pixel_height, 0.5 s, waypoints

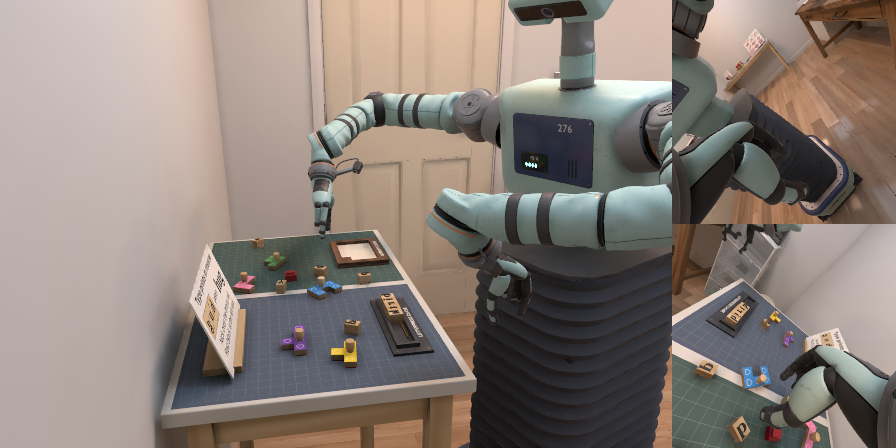R -38 374 1107, 0 100 -1, -18 -1 -98, 26, tips 13 13 105, 13 66 106, 5 36 62. L 262 406 751, 0 100 0, -90 0 -43, 26, tips 13 -13 104, 13 -66 105, 5 -37 62. Base. Camera 497, -1 31 95, 100 4 0

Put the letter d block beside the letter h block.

R324229123500500500501t500500500i500500500m500500500 L462307087500441500501t500499500i500499500m500500500 B500500500
